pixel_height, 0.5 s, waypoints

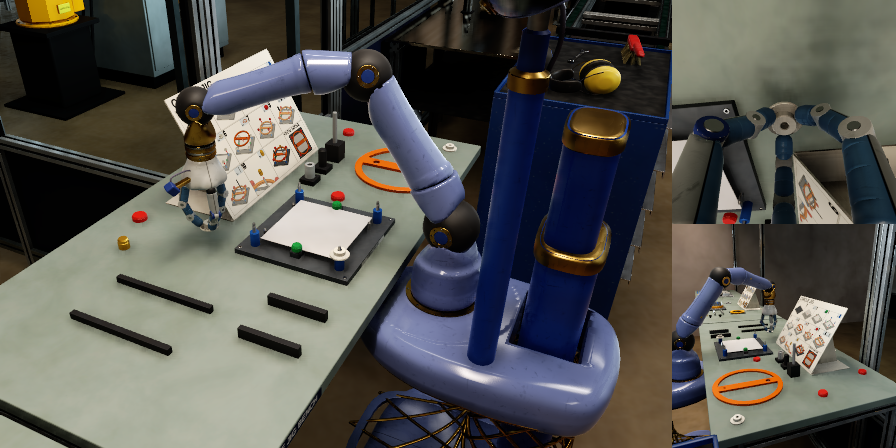R -263 687 1115, 0 100 0, -48 0 88, 23, tips 0 -18 146, 18 10 147, -18 10 147. Base. Camera 747, 0 53 85, 100 0 0

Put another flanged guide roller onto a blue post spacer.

R246214090500500499485t500517491i475487485m524486485 B500500500
